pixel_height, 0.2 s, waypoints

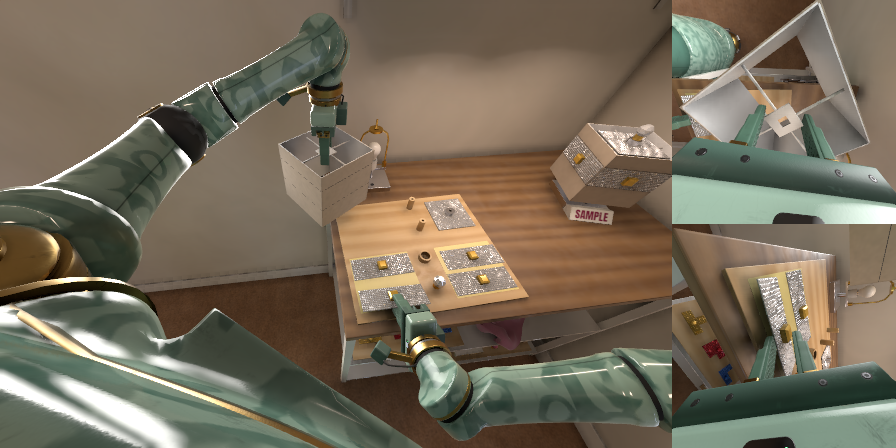R 139 533 203, -12 53 84, -7 -84 53, 24. L -24 340 500, -2 100 0, 7 0 100, 50. Base. Camera 571, 0 77 63, 100 0 0

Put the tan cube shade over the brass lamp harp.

R399307043497506507501 L325151231500500500490 B500500500
